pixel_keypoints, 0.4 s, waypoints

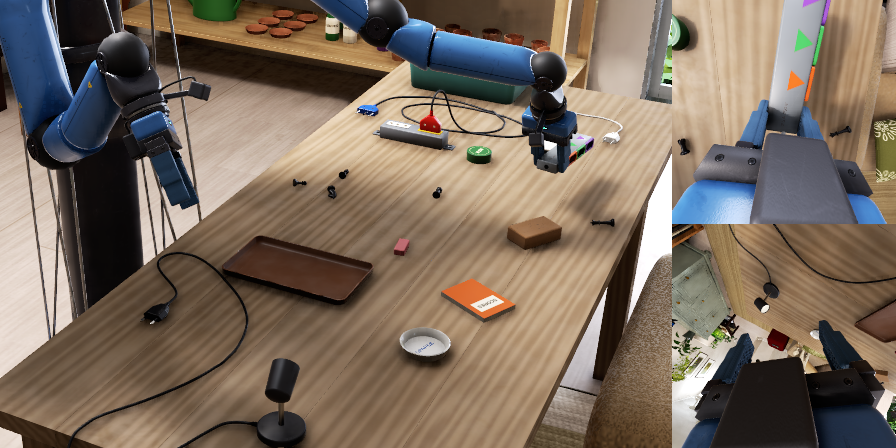R -224 -39 1569, 40 92 -3, 0 4 100, 94. L 429 -126 2137, 18 69 70, 82 29 -50, 43. Base. Camera 970, 2 -88 -47

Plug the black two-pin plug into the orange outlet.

R314344499 L710333499725406500701396498 B500500500
